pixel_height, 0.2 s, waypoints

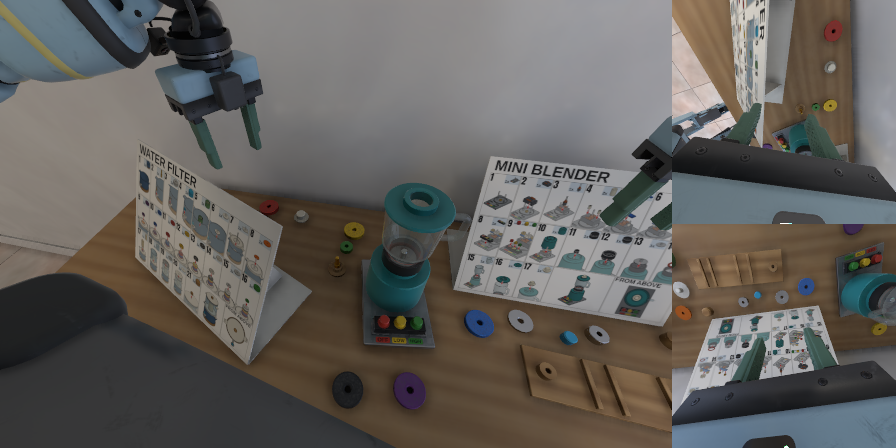R 391 244 233, -1 100 0, -99 -1 10, 54. L -156 226 359, 0 100 -1, 67 1 74, 61. Base. Head 22 48. Camera 556, 0 74 67, 100 0 0

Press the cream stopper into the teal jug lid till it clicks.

R640216312500500500493 L220148328500500500500 B500500500
